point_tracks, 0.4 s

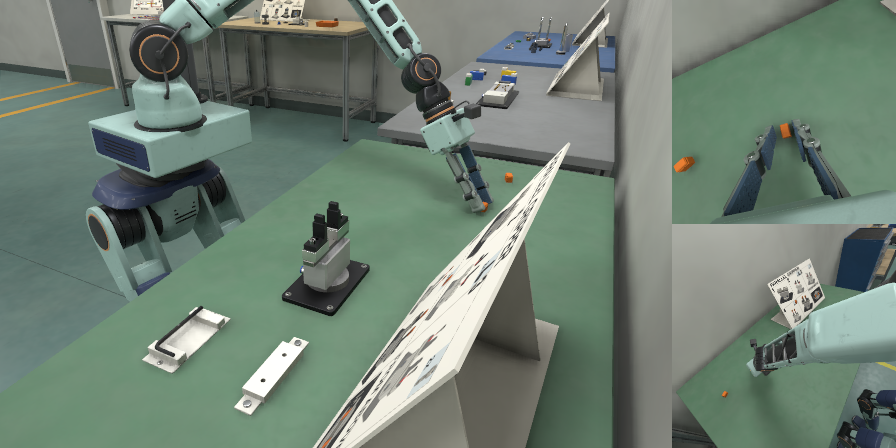R 297 -54 996, 45 89 8, -62 38 -69, 31. Base. Camera 455, 0 -88 -48
0: (453.7, 144.6, 0.987)
1: (483.7, 193.0, 1.014)
2: (473.4, 201.3, 0.979)
base: (0.000, 0.000, 0.000)

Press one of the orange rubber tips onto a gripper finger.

0: (453.2, 146.3, 0.987)
1: (480.2, 197.1, 1.003)
2: (476.1, 200.4, 0.989)
